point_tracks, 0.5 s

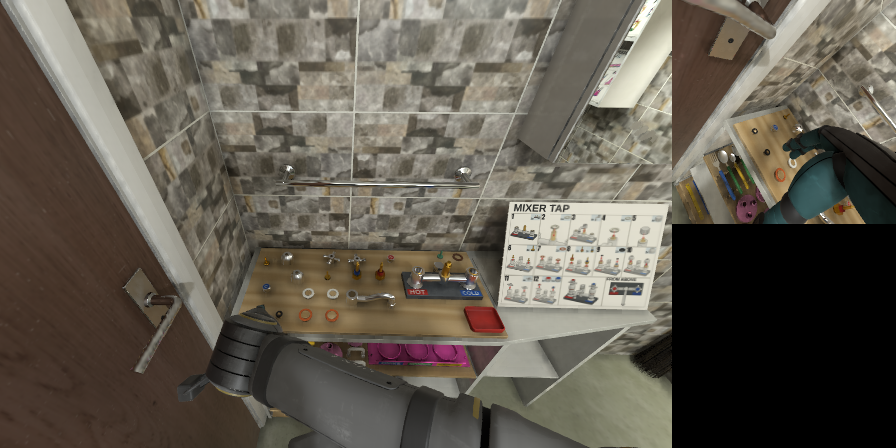R -131 214 466, 0 78 63, -27 -61 75, 81, tips 13 -10 103, 20 89 104, 5 90 105. Camera 668, 0 -78 -63
0: (246.1, 305.3, 0.390)
1: (262.3, 374.7, 0.428)
2: (259.0, 319.9, 0.504)
3: (0.013, -0.010, 0.103)
4: (0.020, 0.089, 0.104)
5: (0.005, 0.090, 0.105)

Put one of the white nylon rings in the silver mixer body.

0: (297.5, 269.3, 0.444)
1: (301.0, 334.8, 0.481)
2: (304.7, 289.1, 0.559)
